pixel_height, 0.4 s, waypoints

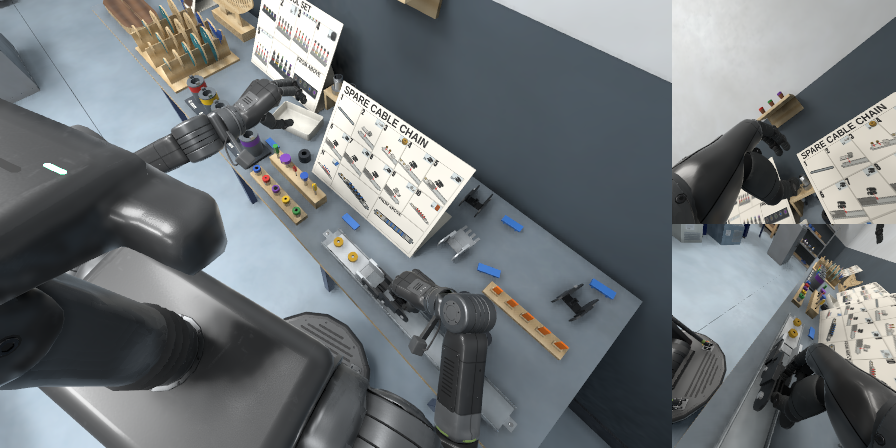R 133 755 182, 0 100 0, -65 0 76, 8, tips 18 31 124, 17 64 125, 7 45 62, -10 43 56, -22 42 51. L -111 487 545, 50 71 50, -50 71 -50, 41, tips 15 -19 124, 24 -75 125, 6 -74 125, -10 -40 66, -22 -39 59. Base. Camera 817, -3 88 46, 100 3 0

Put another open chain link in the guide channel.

R400300058502496499492t502527489i503472489m500499501r500500500l500500500 L293109330500500500501t500500500m500499500r500500499l500500500 B500500500
